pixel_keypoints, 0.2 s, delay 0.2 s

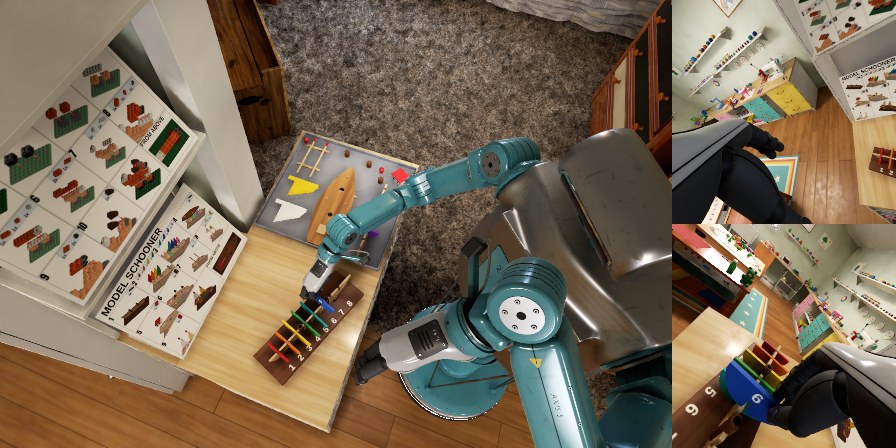R -59 197 1183, -10 57 82, -65 58 -48, 1, tips 14 38 124, 21 54 126, 4 55 125. L 90 184 584, 0 47 88, 94 -29 15, 96, tips 15 12 123, 21 -106 124, 4 -106 125. Base. Camera 1273, 0 -47 -88

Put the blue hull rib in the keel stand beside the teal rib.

R481577504480601504477605508t501514495i499490496m500496498 L577665500
